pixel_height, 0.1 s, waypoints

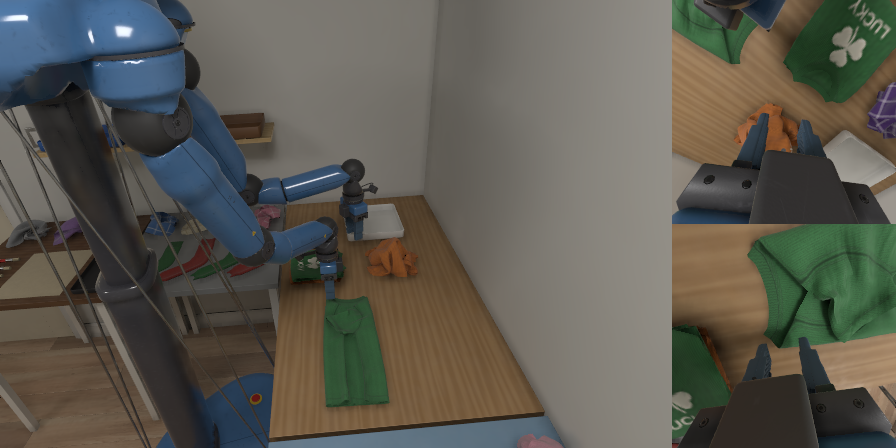R -59 844 957, 1 99 -11, 8 -11 -99, 38. L 29 714 1095, 0 100 0, -49 0 87, 39. Camera 895, -2 53 85, 100 5 0

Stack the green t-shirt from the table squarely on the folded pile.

R329294033501497500500 L353231182500501500500
